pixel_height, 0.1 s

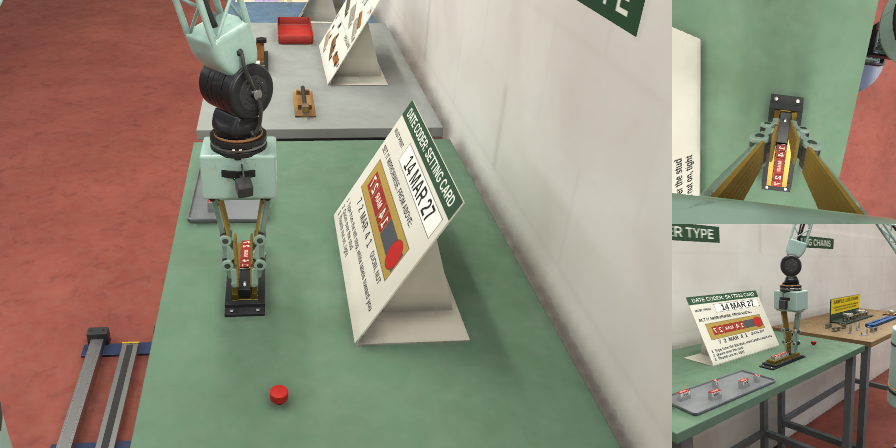R -143 706 1026, 0 100 -1, -100 0 -7, 19. Camera 758, 1 51 86, 100 -2 0

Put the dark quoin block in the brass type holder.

R244270052500500500524
